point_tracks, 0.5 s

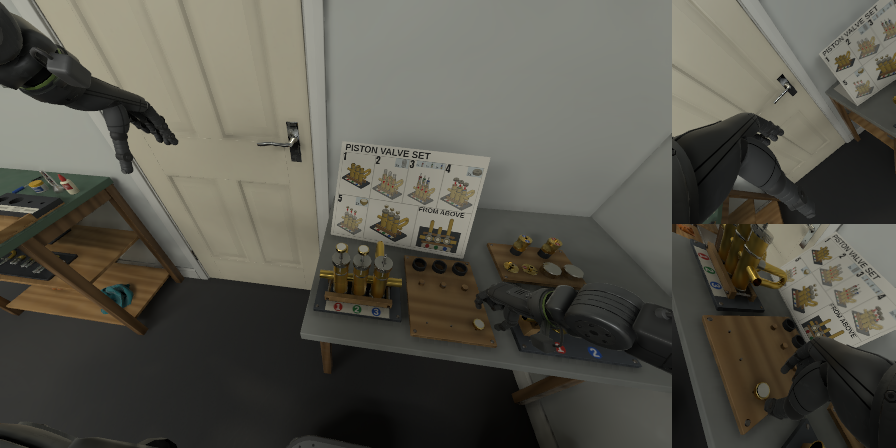R 336 201 520, 0 73 68, -37 -63 68, 24, tips 12 14 104, 13 64 105, 5 36 62, -8 34 56, -18 33 50. L -303 -118 386, 0 73 68, -15 67 -72, 81, tips 13 10 103, 18 -89 104, 3 -90 105, -11 -90 102, -24 -88 86. Base. Camera 563, 0 -73 -68
0: (515.8, 283.9, 0.439)
1: (496.0, 323.5, 0.505)
2: (479.7, 305.6, 0.535)
3: (0.012, 0.014, 0.104)
4: (0.013, 0.064, 0.105)
5: (0.005, 0.036, 0.062)
6: (-0.008, 0.034, 0.056)
7: (-0.018, 0.033, 0.050)
10: (99.8, 63.3, 0.304)
11: (125.1, 166.3, 0.349)
12: (170.0, 138.2, 0.422)
13: (0.013, 0.010, 0.103)
14: (0.018, -0.089, 0.104)
15: (0.003, -0.090, 0.105)
16: (-0.011, -0.090, 0.102)
17: (-0.024, -0.088, 0.086)
base: (0.000, 0.000, 0.000)

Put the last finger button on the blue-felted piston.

0: (511.3, 287.4, 0.449)
1: (492.7, 325.9, 0.515)
2: (476.7, 308.1, 0.545)
3: (0.013, 0.013, 0.104)
4: (0.012, 0.064, 0.105)
5: (0.005, 0.037, 0.062)
7: (-0.018, 0.033, 0.051)
10: (99.6, 63.3, 0.304)
11: (125.1, 166.3, 0.349)
12: (169.9, 138.2, 0.422)
